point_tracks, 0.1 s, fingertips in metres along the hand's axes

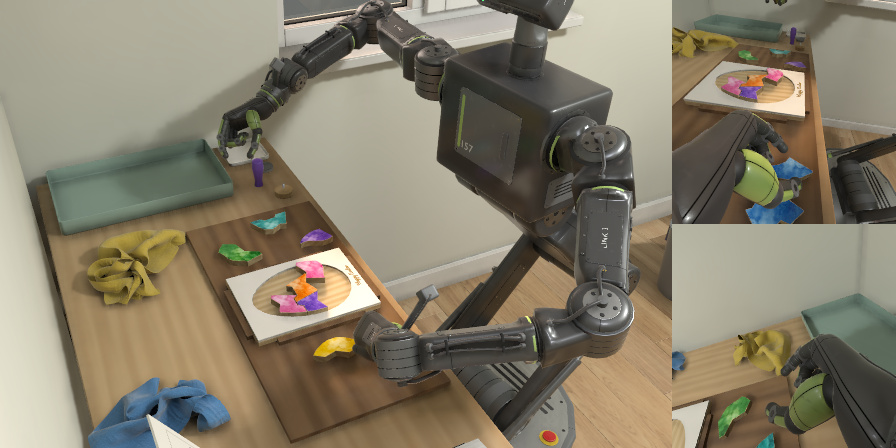R -213 -155 1569, -2 96 -29, -100 -1 1, 23, tips 15 20 124, 15 74 126, 6 43 74, -10 40 66, -21 39 60. L 108 201 1277, 44 32 84, 74 39 -54, 21, tips 15 -22 124, 15 -72 125, 6 -44 75, -10 -40 66, -21 -40 59. Base. Camera 953, 0 -81 -58
0: (240.0, 101.6, 1.603)
1: (246.9, 152.0, 1.568)
2: (227.0, 151.7, 1.569)
3 thumb: (0.015, 0.020, 0.124)
4 index: (0.015, 0.074, 0.126)
5 middle: (0.006, 0.043, 0.074)
6 ring: (-0.010, 0.040, 0.066)
7 little: (-0.021, 0.039, 0.060)
10: (368.6, 322.5, 1.177)
11: (405.2, 341.9, 1.266)
12: (387.0, 331.0, 1.288)
13 thumb: (0.015, -0.022, 0.124)
14 index: (0.015, -0.072, 0.125)
15 middle: (0.006, -0.044, 0.075)
16 ring: (-0.010, -0.040, 0.066)
17 little: (-0.021, -0.040, 0.059)
base: (0.000, 0.000, 0.000)

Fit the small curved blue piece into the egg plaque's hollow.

0: (240.0, 101.6, 1.603)
1: (247.0, 151.9, 1.568)
2: (227.0, 151.7, 1.569)
5 middle: (0.006, 0.044, 0.074)
7 little: (-0.022, 0.039, 0.060)
10: (368.3, 323.3, 1.179)
11: (405.0, 342.8, 1.268)
12: (386.8, 331.8, 1.291)
16 ring: (-0.010, -0.041, 0.066)
